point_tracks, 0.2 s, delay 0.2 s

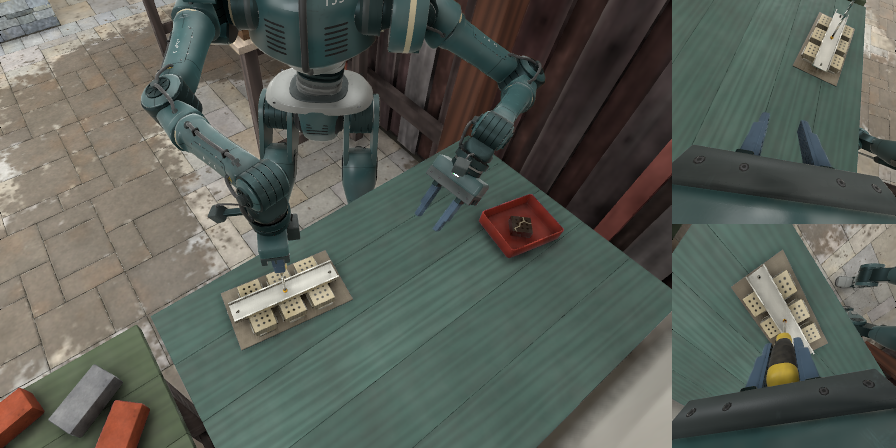R -107 65 783, 0 58 82, -15 -81 57, 27. L 196 -12 878, -48 79 39, -64 -62 46, 41. Base. Camera 837, 0 -59 -81
0: (269.5, 219.9, 0.686)
1: (278.6, 268.7, 0.770)
2: (276.6, 247.0, 0.797)
10: (463.5, 169.0, 0.831)
11: (418.2, 208.3, 0.891)
12: (439.8, 226.1, 0.864)
base: (0.000, 0.000, 0.000)

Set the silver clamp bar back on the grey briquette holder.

0: (268.4, 221.0, 0.689)
1: (272.5, 262.1, 0.782)
2: (280.6, 255.5, 0.791)
10: (463.6, 169.3, 0.831)
11: (418.3, 208.5, 0.891)
12: (439.8, 226.3, 0.864)
